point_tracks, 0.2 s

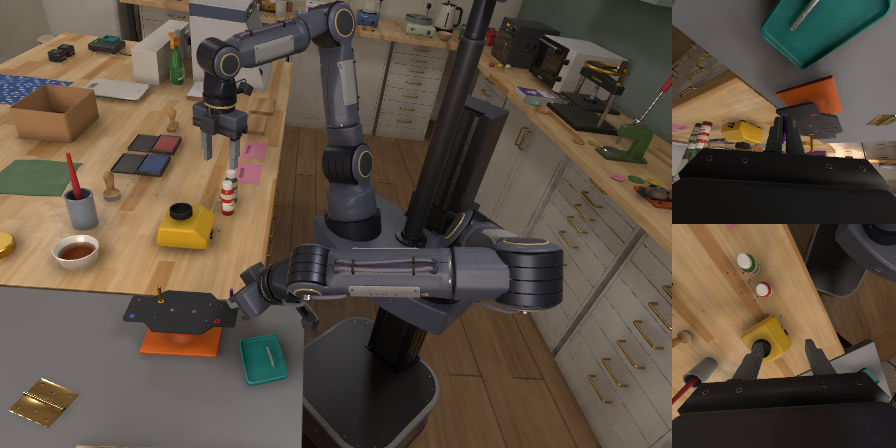R -264 -150 973, -14 80 58, 91 34 -25, 60. L -189 144 805, -67 32 67, -52 44 -73, 5. Camera 702, 14 -80 -59
0: (219.0, 107.6, 0.904)
1: (205.4, 152.6, 0.983)
2: (234.5, 163.1, 0.963)
10: (271.5, 285.2, 0.725)
11: (230.9, 302.9, 0.796)
12: (239.9, 295.4, 0.814)

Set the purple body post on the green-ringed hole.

0: (219.0, 107.6, 0.903)
1: (205.4, 152.6, 0.983)
2: (234.5, 163.1, 0.963)
10: (264.1, 290.2, 0.715)
11: (230.0, 303.0, 0.799)
12: (238.6, 297.9, 0.812)
